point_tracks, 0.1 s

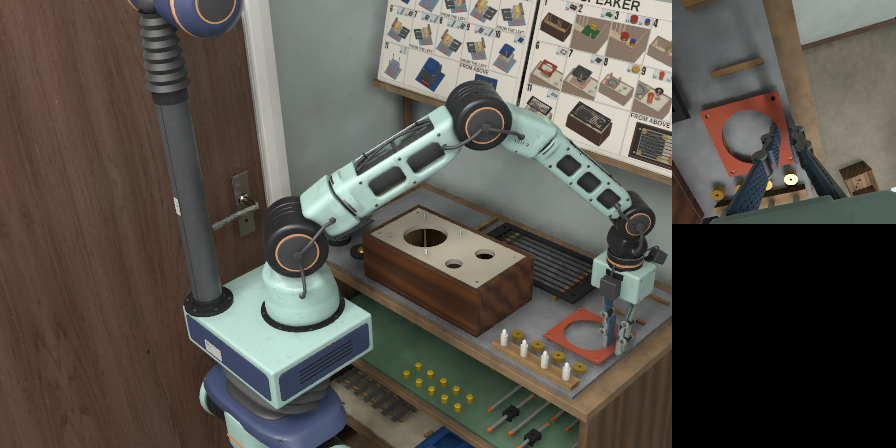R 534 224 1622, 7 86 51, 66 34 -67, 15. Base. Camera 1090, -7 -86 -51
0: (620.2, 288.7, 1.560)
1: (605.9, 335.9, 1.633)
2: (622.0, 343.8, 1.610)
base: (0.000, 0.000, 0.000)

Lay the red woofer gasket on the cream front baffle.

0: (620.3, 287.8, 1.559)
1: (606.5, 335.3, 1.632)
2: (621.6, 342.8, 1.610)
